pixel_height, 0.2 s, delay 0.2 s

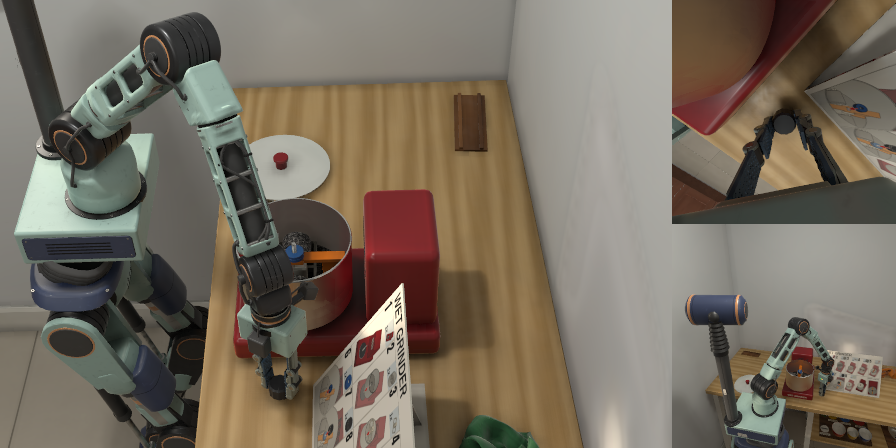R -140 1420 1046, 0 100 0, 87 0 -49, 36. Base. Camera 1453, -2 71 71, 100 3 0

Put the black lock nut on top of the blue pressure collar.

R276348116500485501464 B500500500
